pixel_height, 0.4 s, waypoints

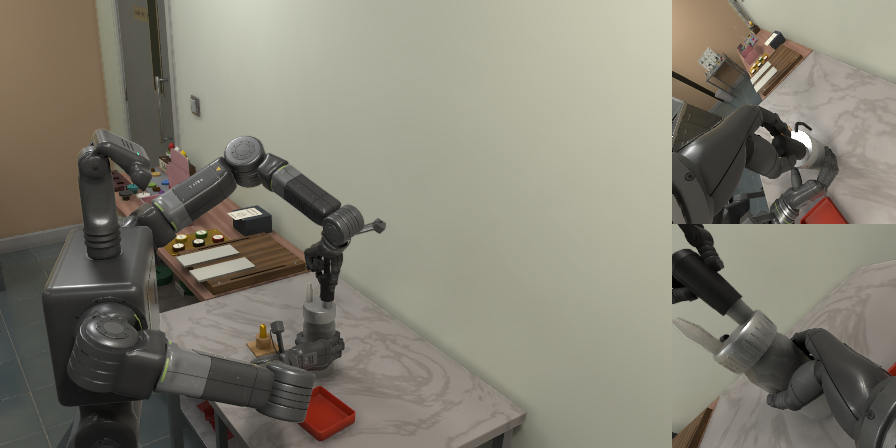R -22 919 1440, 5 17 98, 100 0 -5, 73, tips 13 4 124, 21 92 125, 3 93 125, -13 94 122, -28 93 108. L -1 755 1424, 0 100 0, 42 0 -91, 27, tips 14 -25 124, 24 -67 125, 6 -68 125, -10 -42 56, -22 -42 51. Base. Camera 1021, 1 39 92, 100 -2 0

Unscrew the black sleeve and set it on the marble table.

R318334104500500500485t506546491i500472499m501486499r501493500l499500500 L327280267500437500485t502483496i500509498m500508497r500501501l500500500 B500500500
